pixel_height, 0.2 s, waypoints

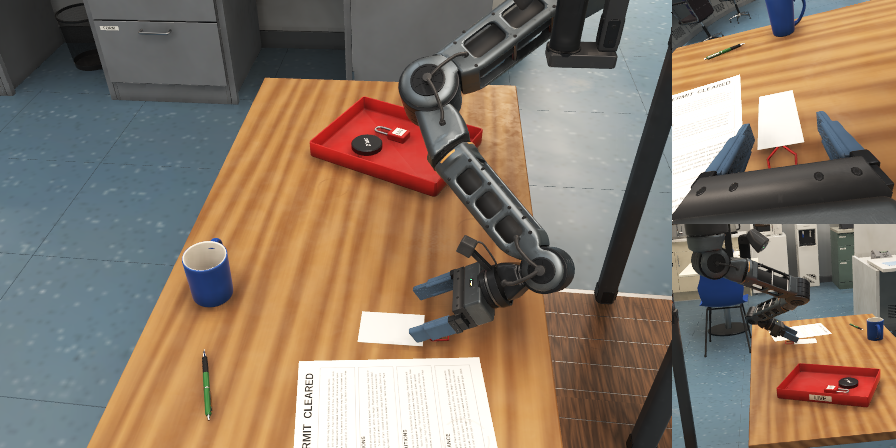R 110 835 764, -83 54 13, 16 1 99, 87. Camera 872, -3 64 77, 100 4 0

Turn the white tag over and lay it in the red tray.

R424318028500499500500
